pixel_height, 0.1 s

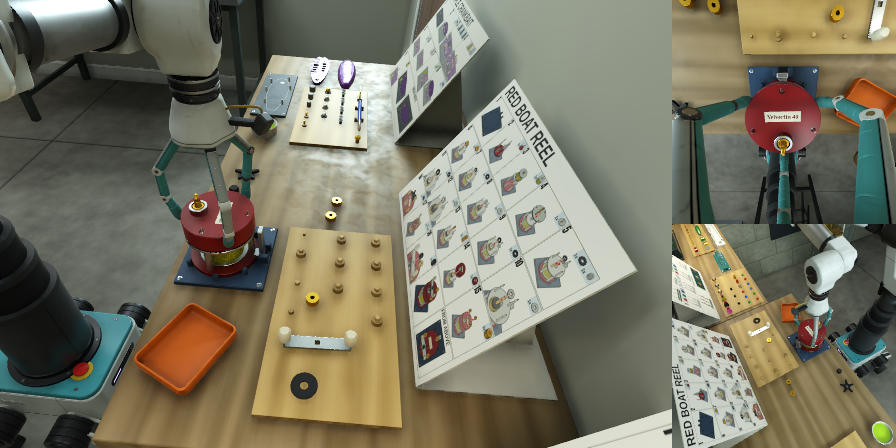R -159 437 478, 0 100 0, -55 0 -83, 106, tips 0 -61 199, 50 29 199, -51 30 199. Base. Camera 530, 4 68 73, 100 -6 0

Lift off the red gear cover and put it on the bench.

R216209106500500500485t500514500i481488499m519488499 B500500500
